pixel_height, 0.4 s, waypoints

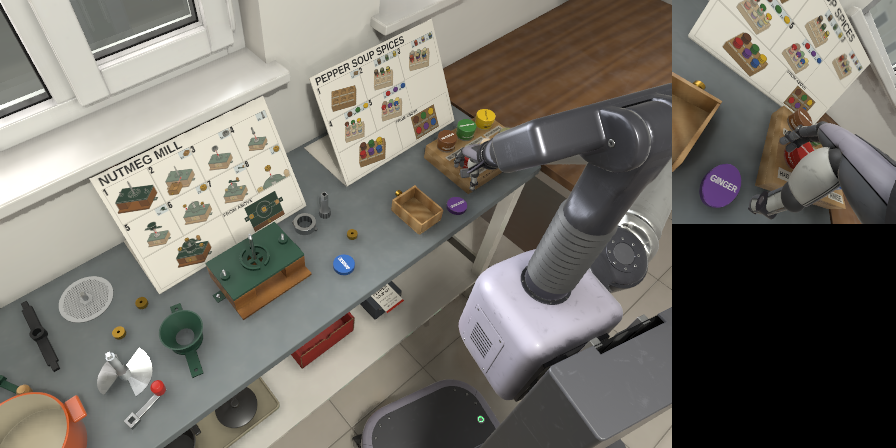R 325 923 864, 0 100 1, -25 -1 97, 68, tips 12 -1 104, 20 79 105, 5 79 105, -8 33 55. Base. Camera 1019, 0 79 61, 100 0 0

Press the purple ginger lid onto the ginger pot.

R460192057499491500501t500500500i500500500m500501500r500500501 B500500500
